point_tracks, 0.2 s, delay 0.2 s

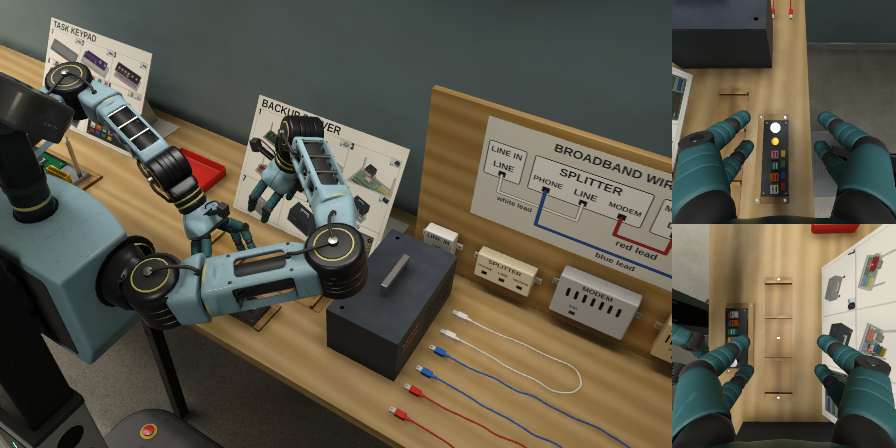R -138 -49 1310, -34 54 77, 54 -57 62, 69, tips 19 -43 131, 19 42 131, -19 43 131, -19 -43 131. L -208 75 1228, 49 81 33, -55 58 -61, 70, tips 19 43 131, 19 -43 132, -19 -43 131, -19 43 131. Base. Camera 1872, 0 -73 -69
0: (285.7, 165.7, 1.217)
1: (257.4, 211.4, 1.282)
2: (282.7, 188.9, 1.338)
3: (0.019, -0.043, 0.131)
4: (0.019, 0.042, 0.131)
5: (-0.019, 0.043, 0.131)
6: (-0.019, -0.043, 0.131)
10: (197.6, 211.4, 1.188)
11: (216.3, 274.3, 1.200)
12: (245.4, 246.8, 1.255)
13: (0.019, 0.043, 0.131)
14: (0.019, -0.043, 0.132)
15: (-0.019, -0.043, 0.131)
16: (-0.019, 0.043, 0.131)
base: (0.000, 0.000, 0.000)

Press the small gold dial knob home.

done
